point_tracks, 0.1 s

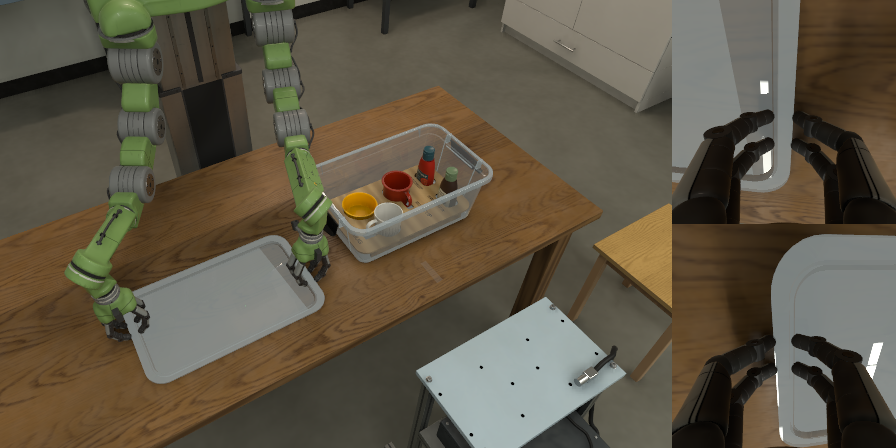R -513 260 1376, 9 64 76, 86 -44 27, 16, tips 19 -16 146, 18 16 146, -18 16 146, -18 -16 146. L -76 139 1489, -8 72 69, 86 -30 42, 19, tips 18 16 146, 18 -19 147, -18 -19 147, -18 16 147. Base. Camera 1939, 0 -69 -72
0: (112.0, 300.8, 1.285)
1: (124.2, 329.9, 1.371)
2: (138.0, 322.8, 1.381)
3: (0.019, -0.016, 0.146)
4: (0.018, 0.016, 0.146)
5: (-0.018, 0.016, 0.146)
6: (-0.018, -0.016, 0.146)
10: (309.3, 243.5, 1.406)
11: (313.4, 271.7, 1.497)
12: (300.7, 276.6, 1.481)
13: (0.018, 0.016, 0.146)
14: (0.018, -0.019, 0.147)
15: (-0.018, -0.019, 0.147)
16: (-0.018, 0.016, 0.147)
base: (0.000, 0.000, 0.000)

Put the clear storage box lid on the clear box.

0: (110.5, 297.6, 1.275)
1: (125.9, 325.7, 1.363)
2: (134.0, 321.6, 1.368)
3: (0.019, 0.006, 0.135)
4: (0.018, -0.014, 0.131)
5: (-0.018, -0.014, 0.131)
6: (-0.018, 0.015, 0.129)
10: (308.8, 240.1, 1.396)
11: (309.9, 269.9, 1.483)
12: (303.0, 272.5, 1.474)
13: (0.018, -0.007, 0.135)
14: (0.018, 0.012, 0.131)
15: (-0.018, 0.013, 0.131)
16: (-0.018, -0.016, 0.129)
